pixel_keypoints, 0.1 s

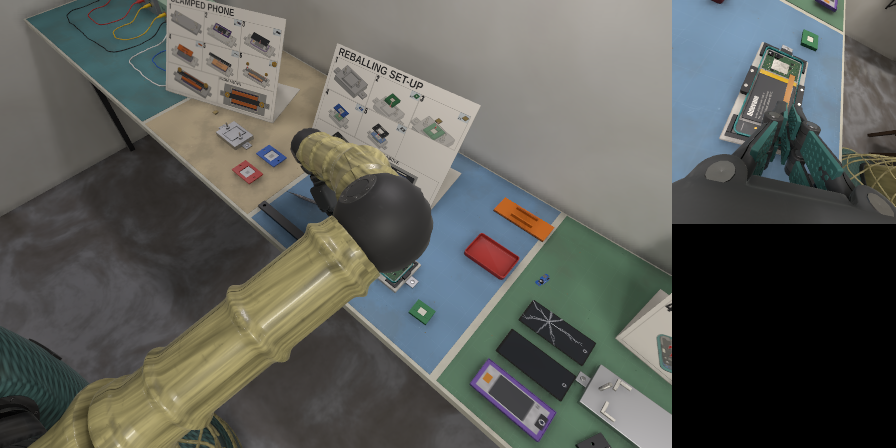R 43 24 972, 44 85 29, -69 53 -50, 5. Base. Camera 856, -1 -58 -81

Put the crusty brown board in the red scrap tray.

R495448496519509494514515498 B500500500
